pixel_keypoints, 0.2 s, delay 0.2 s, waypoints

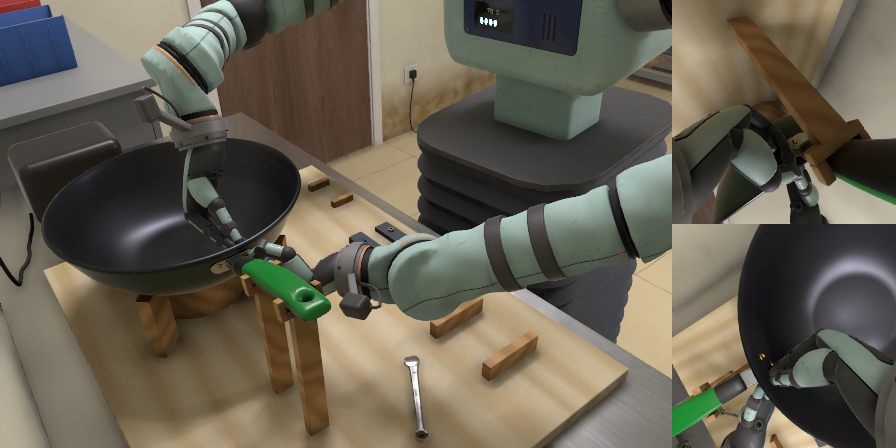R -115 18 672, 61 72 -32, -43 64 64, 0, tips 11 37 105, 18 41 105, 3 41 106. L -103 37 666, -88 -47 -2, 35 -61 -71, 0, tips 14 -28 90, 16 -45 91, 6 -36 62. Base. Camera 1397, -7 -83 -56

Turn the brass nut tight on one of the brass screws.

R342413499t502508498i499493497m501497499 L493645505411542505405556495t501495498i500502499m500500499 B500500500
